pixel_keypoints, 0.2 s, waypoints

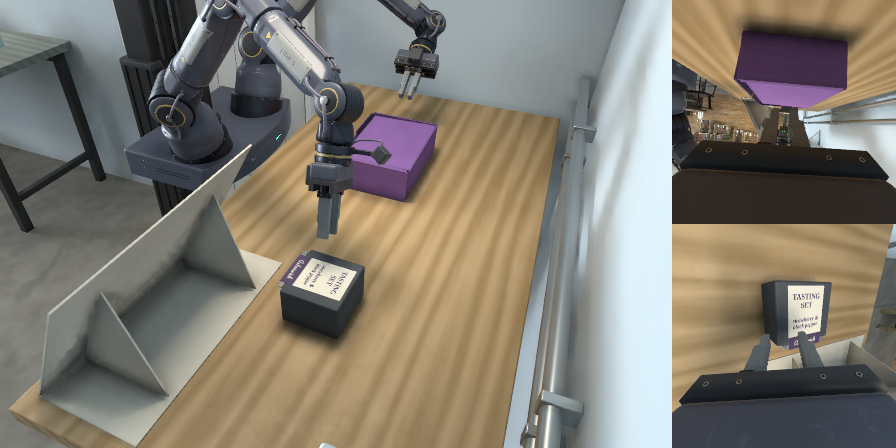R -15 10 896, -9 98 20, -31 16 -94, 38. L 186 -346 1315, -34 90 -27, 92 25 -31, 13. Base. Camera 1459, 0 -78 -62

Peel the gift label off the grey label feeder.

R495400539491498503484497518 L582250500 B500500500
